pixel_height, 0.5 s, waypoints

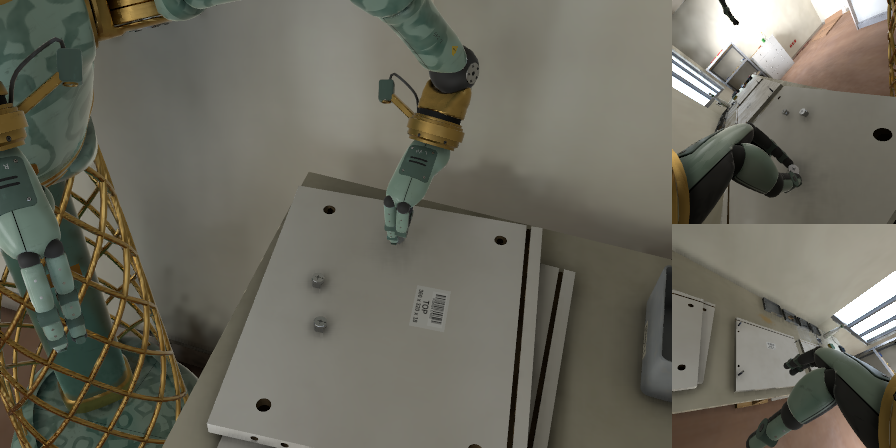R -210 475 378, 0 100 0, 45 0 -90, 81, tips 13 -10 103, 18 89 104, 3 90 105. L 85 687 636, -4 100 -5, 38 7 92, 4, tips 12 -27 105, 13 -49 106, 6 -37 55. Camera 754, 1 73 69, 100 -2 0

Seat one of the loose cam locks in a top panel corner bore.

R054286280 L371231067514490537496t501491497i501508497m500500500
